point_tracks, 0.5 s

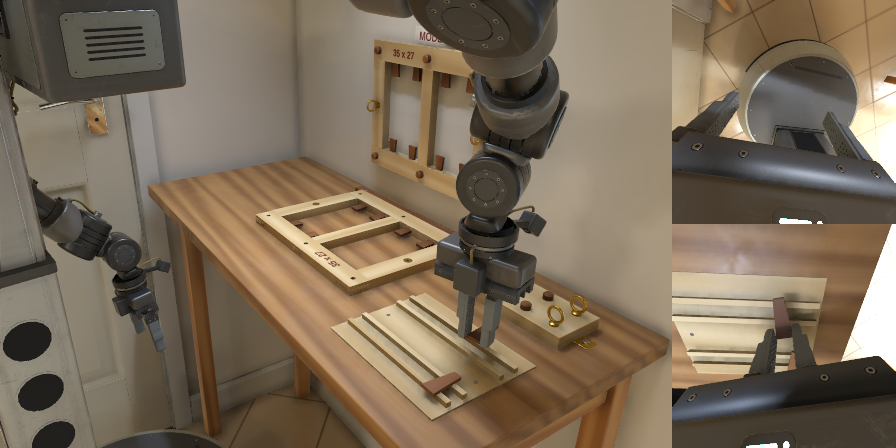R 181 139 725, 0 91 41, 74 27 -61, 21. L -412 248 1242, 18 92 36, 62 18 -76, 110. Base. Camera 1270, 0 -91 -41
0: (485.0, 247.5, 0.676)
1: (461.3, 324.7, 0.737)
2: (489.9, 337.1, 0.712)
10: (131.9, 287.5, 1.199)
11: (159.9, 345.0, 1.193)
12: (138.0, 325.6, 1.292)
base: (0.000, 0.000, 0.000)

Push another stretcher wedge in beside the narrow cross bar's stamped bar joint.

0: (426.5, 206.8, 0.780)
1: (408.6, 284.0, 0.824)
2: (433.0, 280.1, 0.835)
10: (132.1, 287.4, 1.200)
11: (160.1, 344.9, 1.193)
12: (138.2, 325.6, 1.292)
